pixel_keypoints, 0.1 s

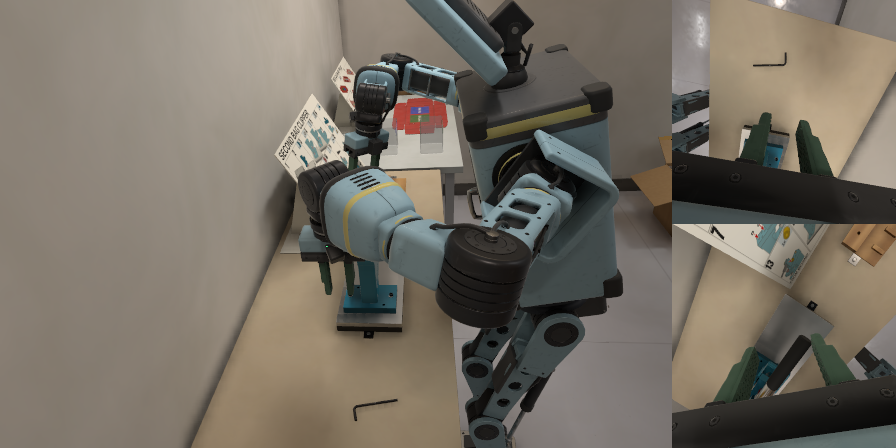R 71 -130 1303, -7 84 54, 80 -27 53, 60. L 7 115 898, 11 85 52, -98 2 18, 30. Base. Camera 851, -11 -85 -52

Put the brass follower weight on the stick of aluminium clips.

R530364544515428550542422533 L495509500489591500516591500 B500500500
